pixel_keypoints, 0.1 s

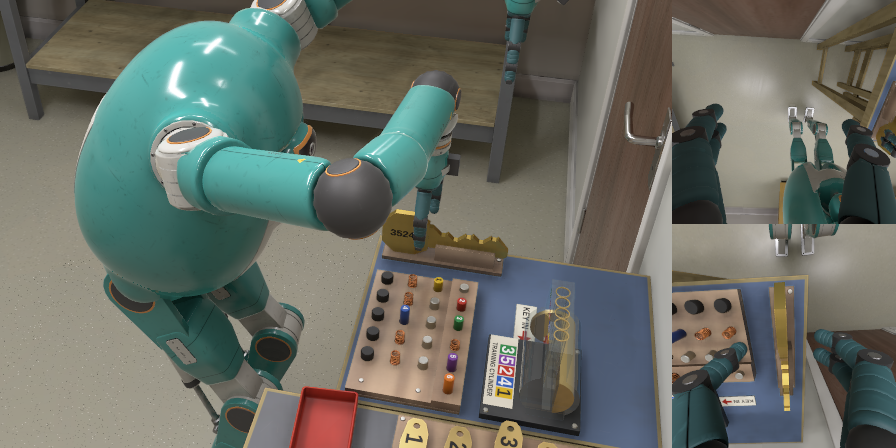R 142 -6 1409, 0 76 65, 22 -63 74, 75, tips 0 -51 146, 12 41 147, -12 41 147. L 312 -300 1540, 0 76 65, -22 63 -74, 126, tips 0 75 145, 12 -74 147, -12 -74 147. Base. Camera 974, 0 -76 -65

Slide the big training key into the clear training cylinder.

R591415507582526512588481502t500509500i500488500m500488500 L684153500672277501678217500
